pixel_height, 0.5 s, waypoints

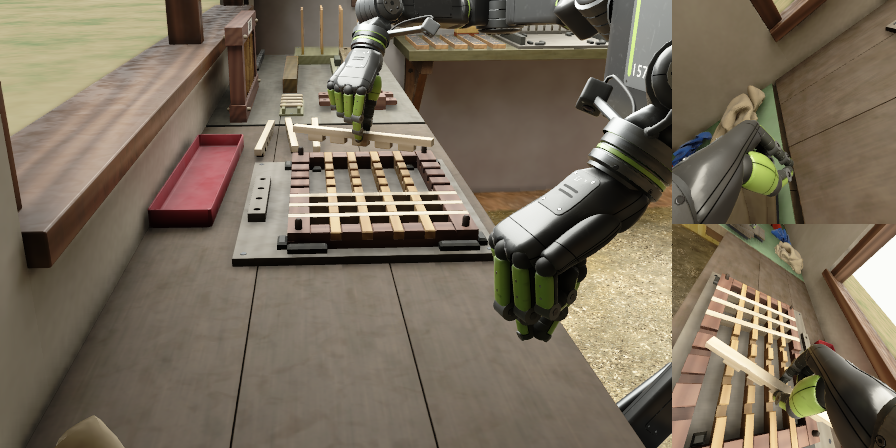R 43 296 1204, 0 100 1, -43 1 -90, 1, tips 15 36 124, 16 60 125, 7 45 63, -10 42 56, -22 42 51. L 159 293 523, 1 100 1, 98 -1 21, 0, tips 14 -38 123, 19 -49 125, 6 -44 68, -10 -41 60, -21 -40 55. Base. Camera 378, 0 36 93, 100 1 0

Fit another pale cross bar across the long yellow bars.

R370155071500448499499t501512496i502488496m500500500r500499501l500500500 L530327085500500500500t501498499i500498500m500500500r500500500l500500500 B500500500
